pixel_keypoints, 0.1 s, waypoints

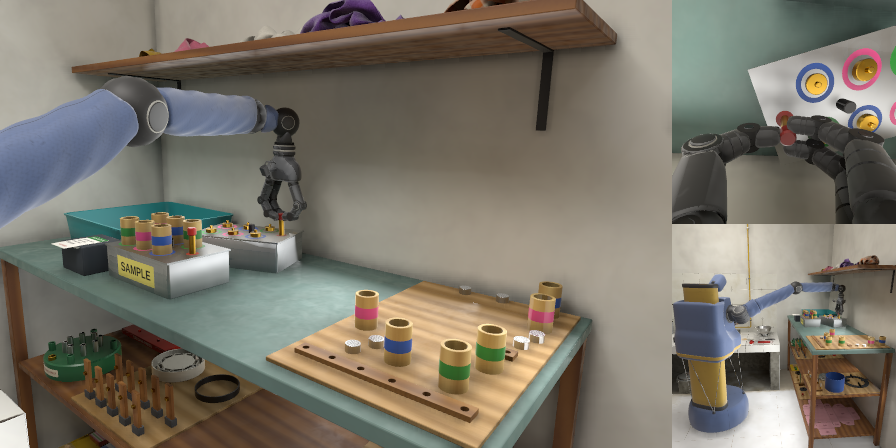R -147 -11 1319, -5 98 21, -78 -17 60, 3, tips 0 -14 156, 15 13 158, -15 10 157. Base. Camera 372, 2 -98 -19

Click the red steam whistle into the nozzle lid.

R447427501448492503444491499t500518489i500483492m500486493 B500500500
